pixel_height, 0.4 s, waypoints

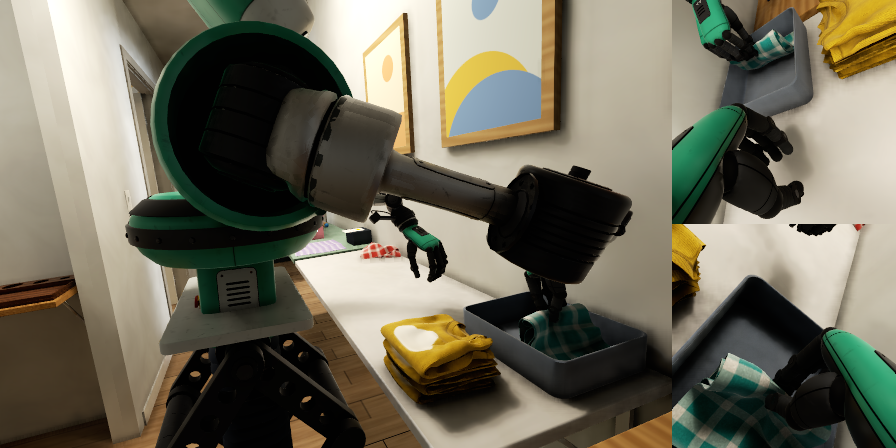R 400 320 620, 4 99 -11, -30 11 95, 0, tips 18 35 125, 21 52 126, 6 48 126, -12 47 122, -27 49 109. L 214 301 858, 1 100 0, -62 0 79, 30, tips 15 -24 124, 21 -69 125, 4 -69 125, -13 -70 121, -28 -71 109. Base. Camera 408, -1 16 99, 100 9 0

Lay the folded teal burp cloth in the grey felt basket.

R540317068491500497501t502541479i498476488m499489493r500500500l500500500 L423274107t500500500i500499500m500500500r500501501l499500501 B500500500
